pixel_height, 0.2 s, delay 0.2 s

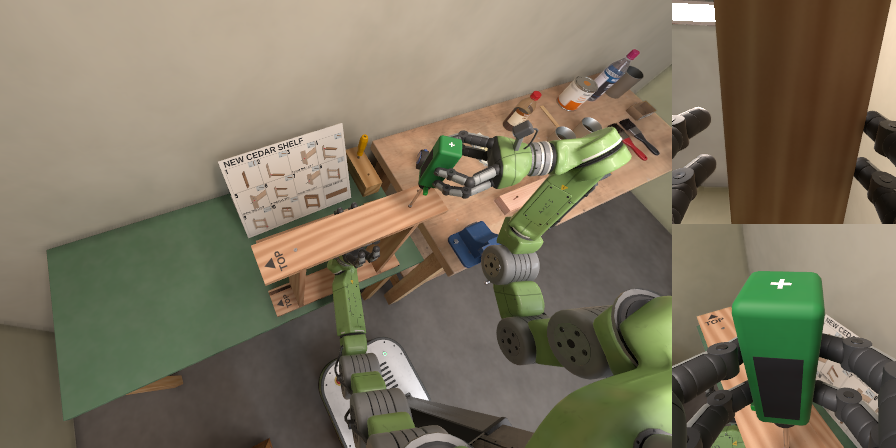R 252 455 352, -94 34 7, 8 0 100, 35, tips 19 -25 146, 18 26 145, -18 24 144, -18 -26 146. L 121 629 288, 0 -100 0, -40 0 91, 100, tips 19 58 147, 18 -58 147, -18 -58 146, -18 58 147. Base. Camera 1035, 10 90 43, 99 -11 0

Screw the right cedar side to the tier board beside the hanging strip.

R440164585499499499485t499543474i500446465m500447465r500555461 L356229405500500500501t500500500i500500500m500500500r500500500 B500500500
